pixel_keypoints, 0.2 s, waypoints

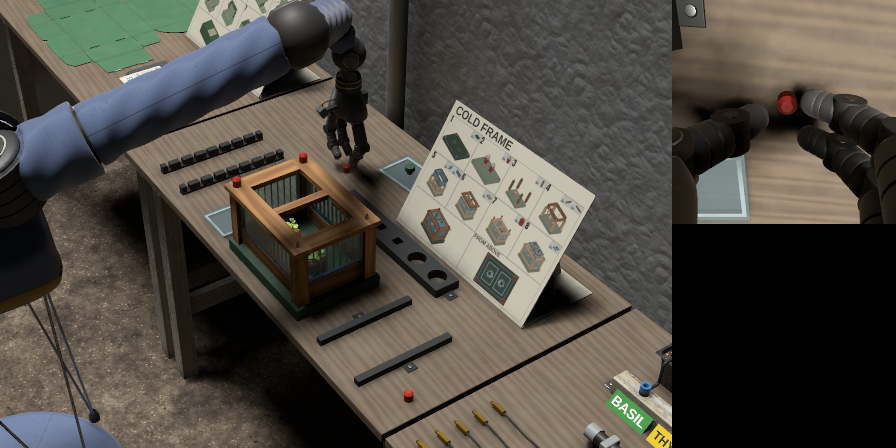R 28 -165 2517, 0 80 61, -55 -51 67, 23, tips 0 -23 177, 15 22 178, -15 22 178. Base. Camera 2237, -1 -79 -61

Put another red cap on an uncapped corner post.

R511329500517402499505388501t500500500i500499500m500500500 B500500500
